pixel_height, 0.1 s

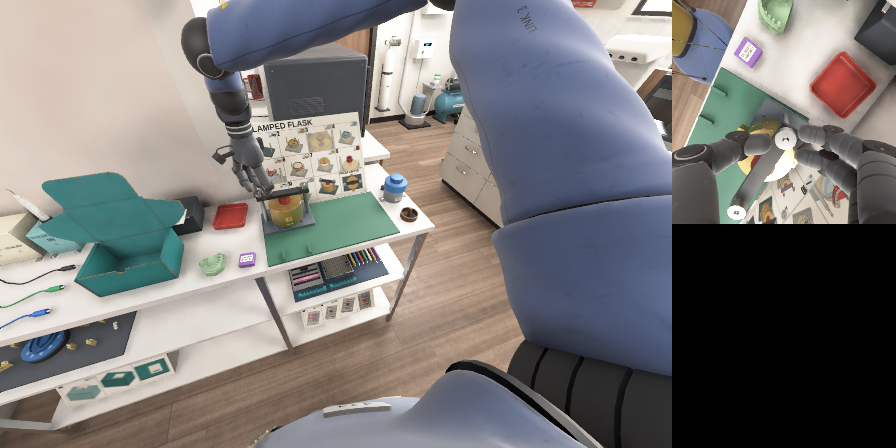R -236 412 553, 0 100 0, -71 0 70, 29, tips 0 -26 159, 15 25 160, -15 25 160. Camera 560, 0 71 71, 100 0 0

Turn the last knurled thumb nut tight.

R257189154500500500505t500495500i500504500m500504500
